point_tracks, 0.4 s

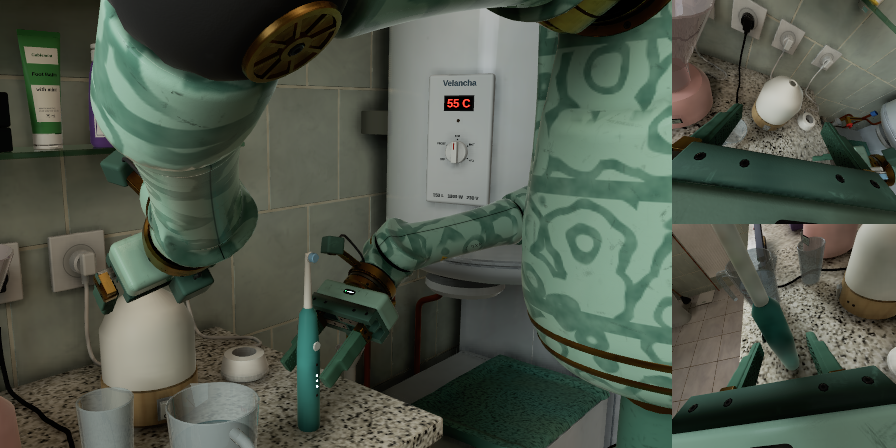R -32 178 774, -56 68 -48, -72 -12 68, 60. L -189 58 665, -39 34 86, 78 -36 50, 110. Camera 398, 0 -98 -19
0: (361.1, 295.7, 0.831)
1: (332.1, 375.4, 0.747)
2: (287.4, 357.5, 0.801)
10: (178.4, 242.2, 0.562)
11: (212.4, 253.6, 0.697)
12: (99.6, 303.3, 0.632)

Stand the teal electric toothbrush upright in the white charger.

0: (359.2, 297.3, 0.828)
1: (329.4, 377.4, 0.744)
2: (285.0, 359.3, 0.798)
10: (178.8, 242.1, 0.562)
11: (212.7, 253.5, 0.698)
12: (99.9, 303.2, 0.632)
